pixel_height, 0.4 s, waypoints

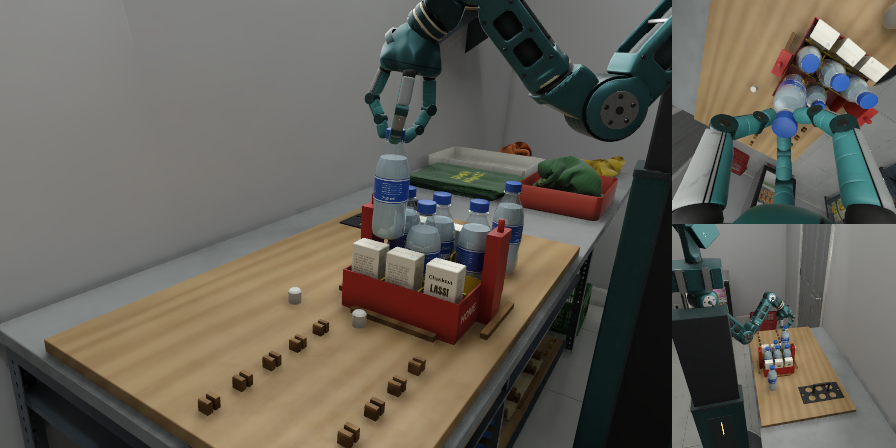R 97 127 818, -14 99 2, 81 12 -58, 22, tips 0 -18 151, 18 11 151, -16 9 151. Base. Camera 434, 1 32 95, 100 -3 0

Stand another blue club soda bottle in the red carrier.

R390165254499500499498t500529481i464479472m536479470 B500500500
